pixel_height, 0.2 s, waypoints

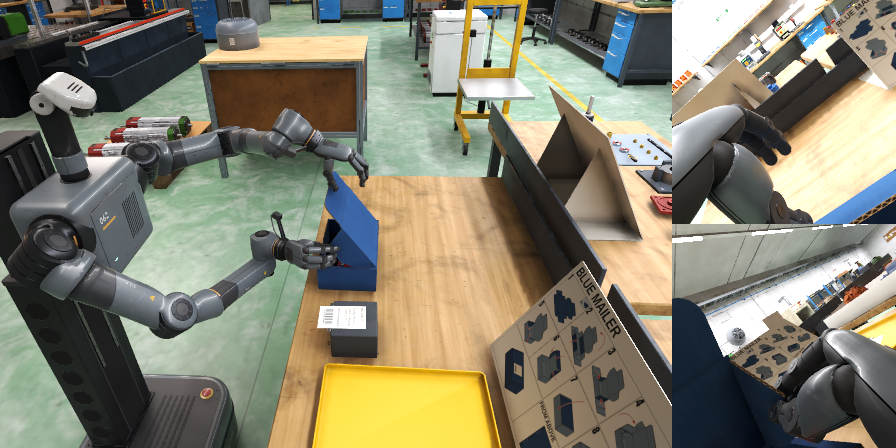R -33 708 994, 99 8 9, 11 -26 -96, 0, tips 17 39 123, 24 55 126, 6 53 121, -13 47 119. L 14 560 1099, 26 96 -2, -96 26 11, 60, tips 17 -8 123, 27 -85 125, 6 -85 125, -16 -85 121. Base. Camera 843, -2 53 85, 100 4 0

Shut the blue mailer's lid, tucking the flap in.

R333250132499498502500t501526488i498471485m500500500r500500500 L336192252500500500501t500500500i500500500m500500500r500500500 B500500500
